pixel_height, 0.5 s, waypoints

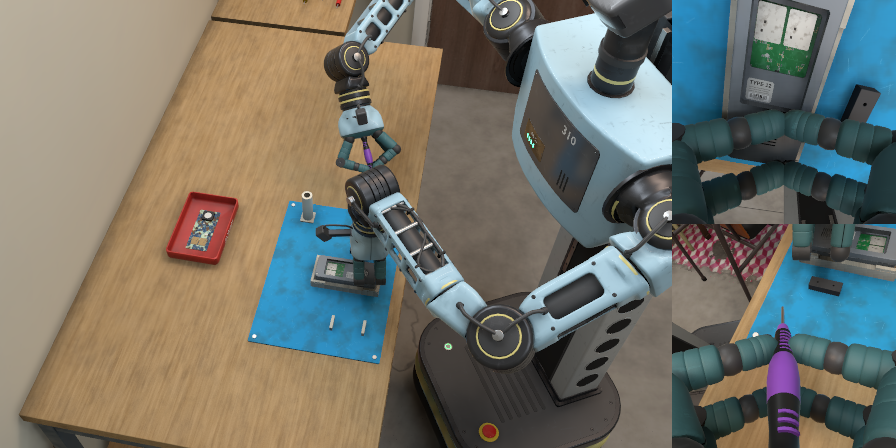R 69 1054 937, 22 66 -71, -97 13 -19, 3, tips 18 -10 107, 19 9 108, -19 5 109, -19 -4 109. L 58 1117 770, 0 100 0, -3 0 100, 0, tips 19 6 108, 19 -6 108, -19 -5 108, -19 5 107. Base. Camera 1135, 0 79 62, 100 0 0

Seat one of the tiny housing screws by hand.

R371177081500500500497t499510493i508485486m500482484r500518483 L366270015500500500500t500498499i500503498m500503499r500497499
